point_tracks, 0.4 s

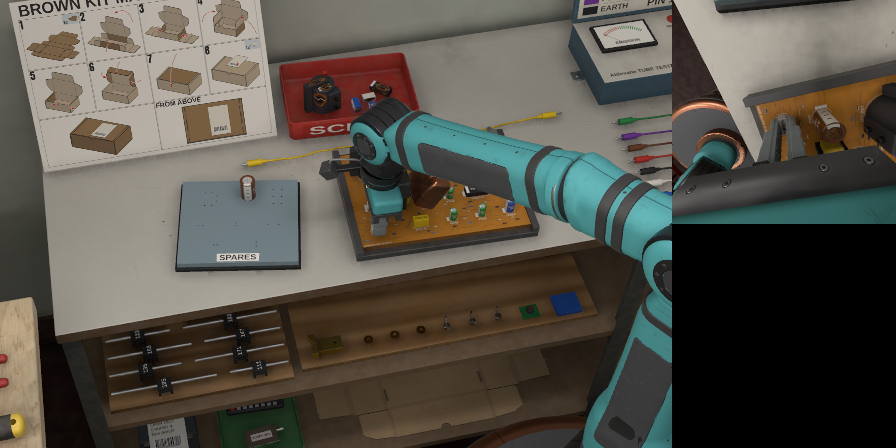R 71 2 1872, -1 63 77, -18 -76 62, 9. Camera 2287, 1 -63 -77
0: (380.7, 176.1, 1.779)
1: (379.4, 230.5, 1.863)
2: (375.9, 217.4, 1.881)

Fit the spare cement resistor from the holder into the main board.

0: (380.6, 175.3, 1.778)
1: (380.2, 232.3, 1.859)
2: (375.3, 214.2, 1.883)
